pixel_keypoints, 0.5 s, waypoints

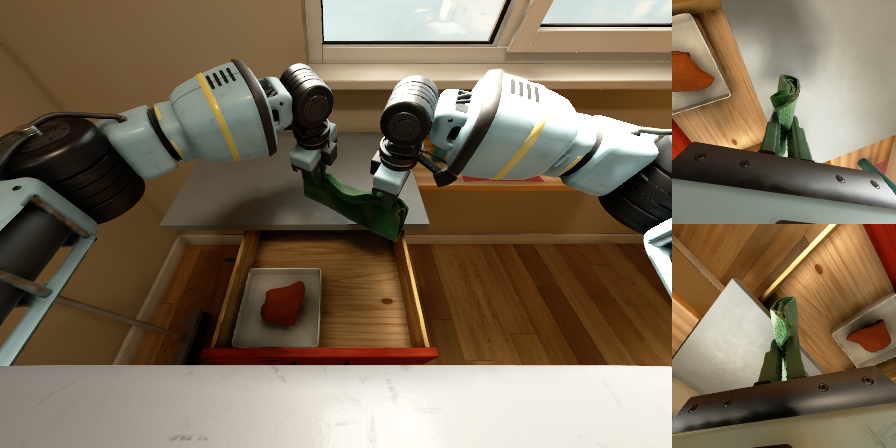R 116 -51 507, 5 51 86, -47 77 -43, 7. L -40 -113 559, 4 44 90, 46 -81 37, 11. Base. Head 0 52. Camera 654, 0 -62 -79

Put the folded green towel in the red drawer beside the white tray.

R593503297580551329571559341 L524418420526462433517470447 E500500
